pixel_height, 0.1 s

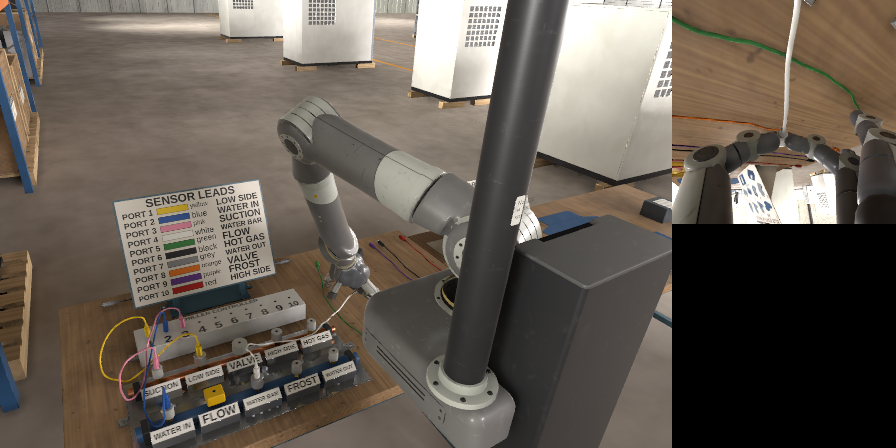R 92 829 1203, 24 84 49, -81 -11 58, 6, tips 0 -17 159, 30 94 177, 0 12 161, -30 95 177. Base. Camera 898, 1 45 89, 100 -3 0

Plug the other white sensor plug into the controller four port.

R350278109493502505494t500511493i500500500m500483489r500500500 B500500500
